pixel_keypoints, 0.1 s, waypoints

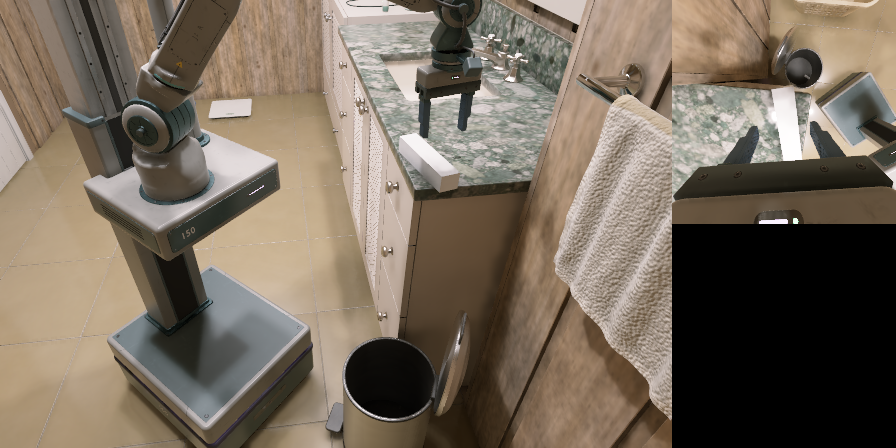R 212 -191 879, 5 80 60, -95 22 -21, 72. Camera 1386, -1 -78 -62

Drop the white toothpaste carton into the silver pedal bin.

R608255512621340514580352511
